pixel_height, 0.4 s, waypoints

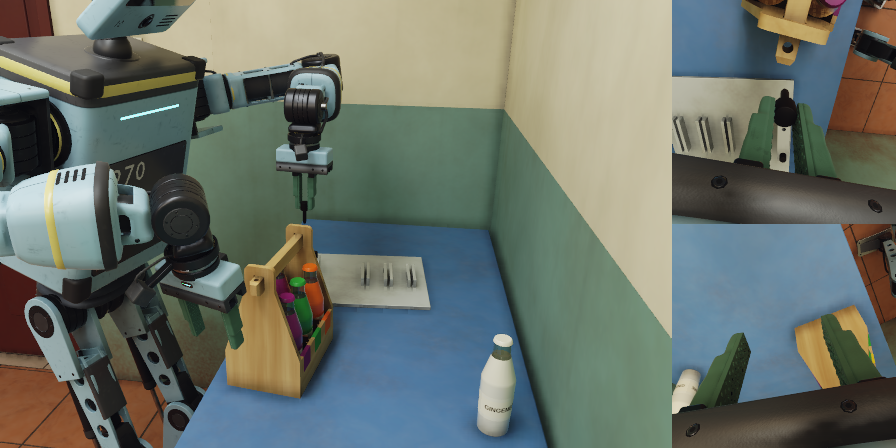R -166 444 735, 12 97 22, -88 0 48, 60. L -62 407 1206, 0 100 1, -97 0 26, 16. Base. Camera 697, 0 35 94, 100 -1 0

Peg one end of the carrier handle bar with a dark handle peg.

R215331252 L301205296499501500485 B500500500
